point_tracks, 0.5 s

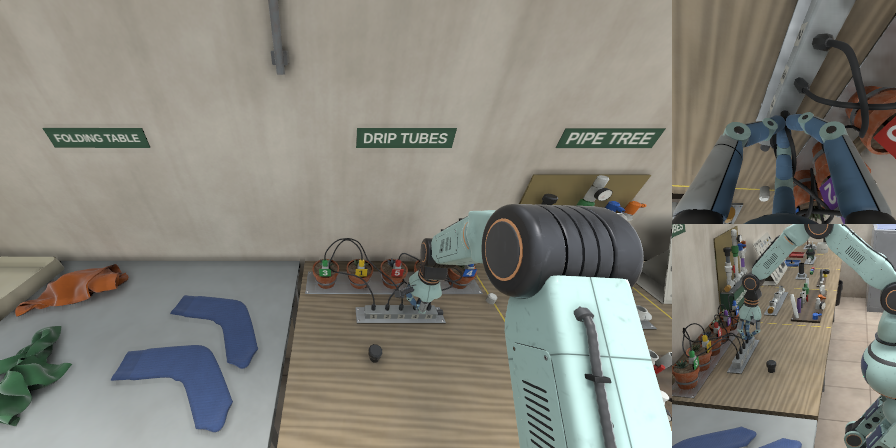R 260 254 788, 2 73 69, 14 -68 72, 3, tips 0 -7 146, 9 6 146, -8 5 146. Base. Camera 1550, 0 -82 -57
0: (425.4, 281.8, 0.705)
1: (416.9, 306.3, 0.780)
2: (416.2, 299.7, 0.796)
3: (0.000, -0.007, 0.146)
4: (0.009, 0.006, 0.146)
5: (-0.008, 0.005, 0.146)
base: (0.000, 0.000, 0.000)

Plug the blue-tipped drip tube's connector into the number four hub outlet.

0: (424.3, 284.3, 0.712)
1: (416.1, 308.4, 0.786)
2: (415.5, 302.7, 0.801)
3: (0.000, -0.004, 0.144)
4: (0.003, 0.002, 0.143)
5: (-0.001, 0.001, 0.143)
